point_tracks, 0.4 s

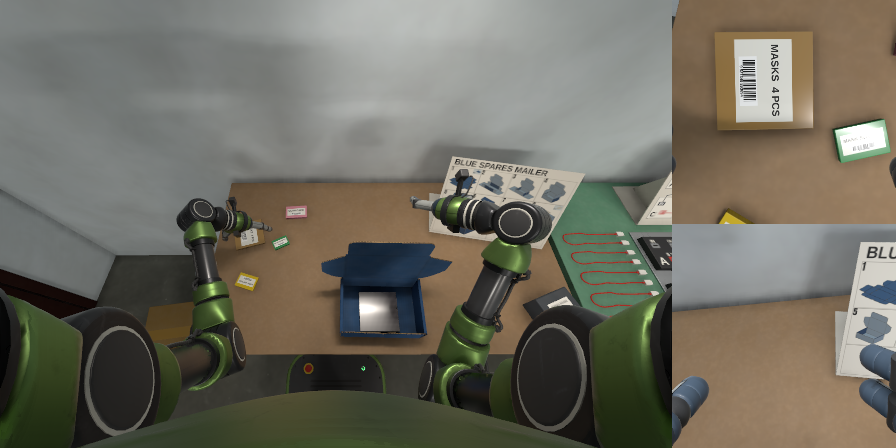R 252 -60 690, 0 -26 96, 100 0 0, 92, tips 0 -55 145, 12 54 147, -12 54 147. L -305 28 936, -4 26 96, 98 -15 8, 126, tips 0 75 146, 12 -74 147, -12 -74 147. Base. Head 0 60. Camera 1770, 0 -50 -87
0: (455.0, 209.4, 0.574)
1: (412.9, 199.1, 0.690)
2: (457.3, 199.2, 0.690)
3: (0.000, -0.055, 0.145)
4: (0.012, 0.054, 0.147)
5: (-0.012, 0.054, 0.147)
10: (235.2, 221.8, 0.820)
11: (267.5, 227.8, 0.942)
12: (224.3, 234.4, 0.930)
13: (0.000, 0.075, 0.146)
14: (0.012, -0.074, 0.147)
15: (-0.012, -0.074, 0.147)
base: (0.000, 0.000, 0.000)
head: (-0.001, 1.049)

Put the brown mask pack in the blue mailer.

0: (455.1, 209.5, 0.574)
1: (412.9, 199.2, 0.690)
2: (457.4, 199.3, 0.690)
10: (231.1, 206.9, 0.879)
11: (260.8, 213.6, 1.004)
12: (220.2, 223.1, 0.983)
13: (0.000, 0.074, 0.146)
15: (-0.012, -0.073, 0.147)
